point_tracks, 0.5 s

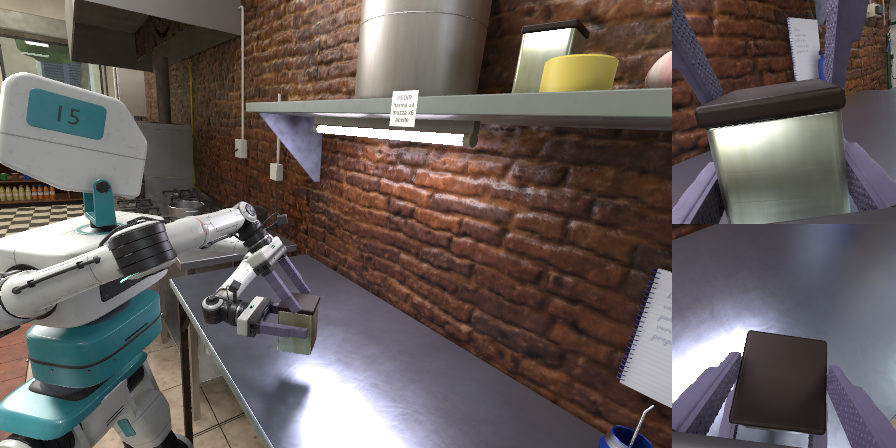R -93 193 896, 56 82 12, -15 24 -96, 87. L -77 260 911, 99 11 -12, -15 25 -96, 84. Camera 1522, 7 -96 -26
0: (271.9, 260.4, 0.882)
1: (304.0, 289.1, 0.947)
2: (293.5, 307.7, 0.845)
10: (262.0, 315.6, 0.926)
11: (301.1, 332.9, 0.861)
12: (310.1, 312.4, 0.960)

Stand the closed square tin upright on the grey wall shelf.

0: (271.3, 258.9, 0.881)
1: (305.0, 284.7, 0.966)
2: (290.3, 310.3, 0.824)
10: (261.8, 316.4, 0.927)
11: (301.4, 332.5, 0.867)
12: (309.5, 313.8, 0.956)
